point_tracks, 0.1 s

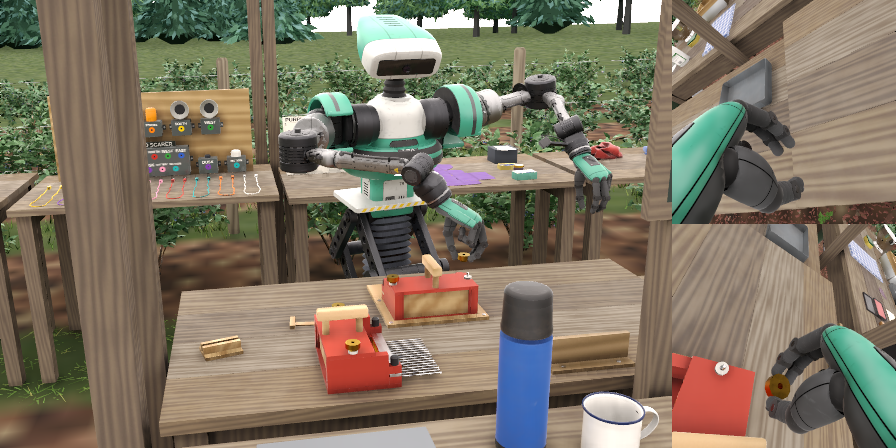R 285 68 1570, 2 96 27, 99 2 -15, 19, tips 15 29 124, 24 64 125, 6 62 125, -10 42 56, -22 42 51. L 676 -48 1883, 4 96 28, -44 -24 86, 32, tips 15 -23 124, 24 -70 126, 6 -70 125, -10 -40 66, -21 -39 59. Base. Camera 1505, -3 -96 -28
0: (464.6, 201.1, 1.537)
1: (453.9, 253.1, 1.573)
2: (471.9, 253.6, 1.567)
3: (0.015, 0.029, 0.124)
4: (0.024, 0.064, 0.125)
5: (0.006, 0.062, 0.125)
6: (-0.010, 0.042, 0.056)
7: (-0.022, 0.042, 0.051)
10: (590.7, 160.8, 1.849)
11: (580.6, 202.9, 1.905)
12: (595.2, 207.1, 1.860)
13: (0.015, -0.023, 0.124)
14: (0.024, -0.070, 0.126)
15: (0.006, -0.070, 0.125)
16: (-0.010, -0.040, 0.066)
17: (-0.021, -0.039, 0.059)
base: (0.000, 0.000, 0.000)

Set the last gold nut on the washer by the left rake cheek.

0: (469.0, 201.4, 1.582)
1: (461.9, 252.3, 1.615)
2: (472.4, 251.6, 1.618)
3: (0.016, 0.039, 0.122)
4: (0.023, 0.058, 0.123)
5: (0.006, 0.058, 0.124)
6: (-0.010, 0.041, 0.056)
7: (-0.021, 0.041, 0.051)
10: (590.7, 160.9, 1.849)
11: (580.6, 203.0, 1.905)
12: (595.2, 207.2, 1.861)
14: (0.024, -0.071, 0.125)
15: (0.006, -0.071, 0.125)
16: (-0.010, -0.040, 0.065)
